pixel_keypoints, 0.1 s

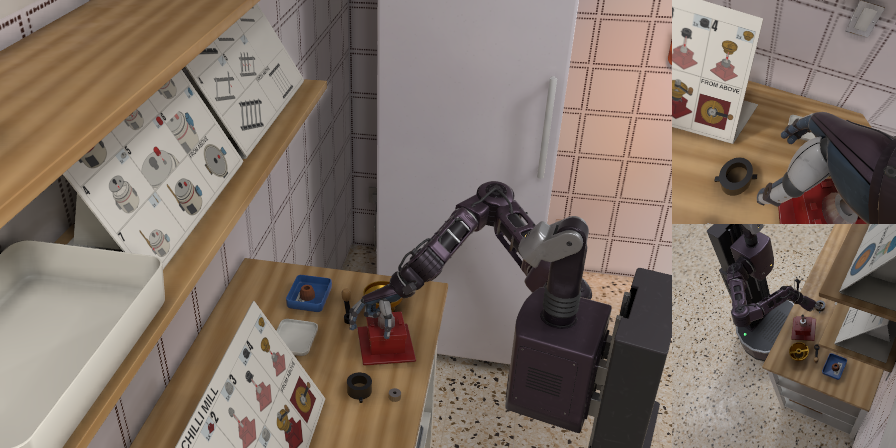R 79 243 1768, -17 98 15, -92 -21 34, 69, tips 12 -2 105, 20 80 105, 6 80 105, -8 34 56, -18 33 50. Base. Camera 1281, -3 -85 -53

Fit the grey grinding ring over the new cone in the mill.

R535617496545701493507684495t500500500i500500500m500500500r500500500l501500499 B500500500
